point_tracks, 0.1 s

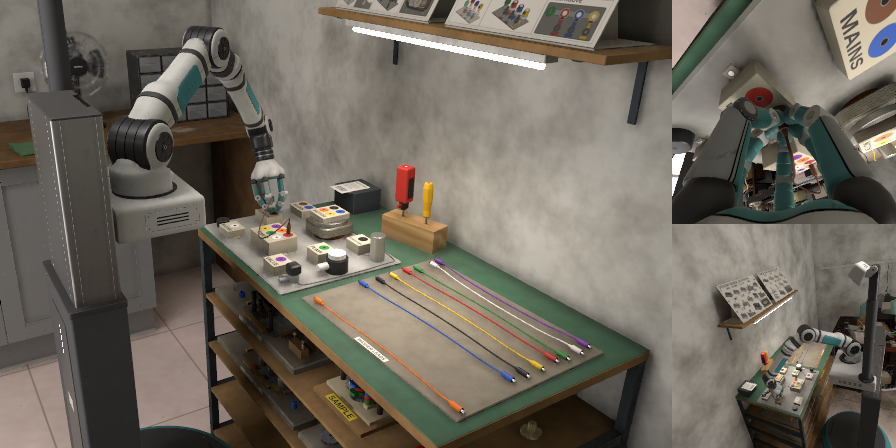R -192 -51 2094, 18 98 7, 48 -2 -88, 5, tips 0 -11 141, 9 -3 145, 6 7 144, -6 9 144, -11 -2 145. Base. Camera 817, 2 -92 -38
0: (265.9, 168.6, 2.085)
1: (271.6, 206.9, 2.105)
2: (274.8, 206.5, 2.083)
3: (0.000, -0.011, 0.141)
4: (0.009, -0.003, 0.145)
5: (0.006, 0.007, 0.144)
6: (-0.006, 0.009, 0.144)
7: (-0.011, -0.002, 0.145)
base: (0.000, 0.000, 0.000)

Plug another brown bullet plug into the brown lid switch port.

0: (265.8, 168.1, 2.084)
1: (271.9, 206.4, 2.102)
2: (274.5, 206.1, 2.084)
3: (0.000, -0.011, 0.140)
4: (0.001, 0.000, 0.137)
5: (0.002, 0.002, 0.137)
6: (-0.002, 0.003, 0.137)
7: (-0.001, 0.000, 0.136)
